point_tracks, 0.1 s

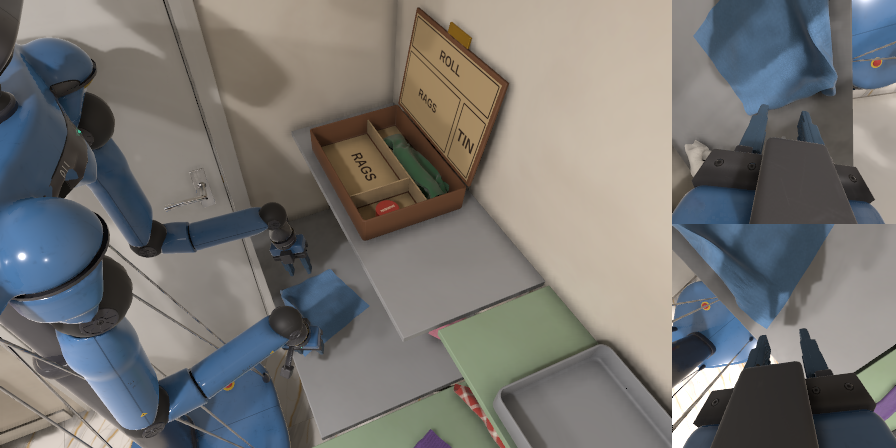R -66 324 1205, 20 47 86, 98 -5 -20, 44. L -107 134 1373, 28 69 66, -96 15 24, 44. Base. Camera 1196, -5 -65 -75
0: (297.5, 334.6, 1.102)
1: (298.2, 346.8, 1.212)
2: (321.7, 347.0, 1.199)
10: (285.2, 241.2, 1.293)
11: (289.1, 269.5, 1.381)
12: (309.4, 266.8, 1.365)
base: (0.000, 0.000, 0.000)

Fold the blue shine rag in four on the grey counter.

0: (298.4, 332.4, 1.110)
1: (297.9, 344.4, 1.219)
2: (321.0, 347.8, 1.204)
10: (294.8, 246.4, 1.283)
11: (296.8, 272.9, 1.375)
12: (317.0, 273.1, 1.355)
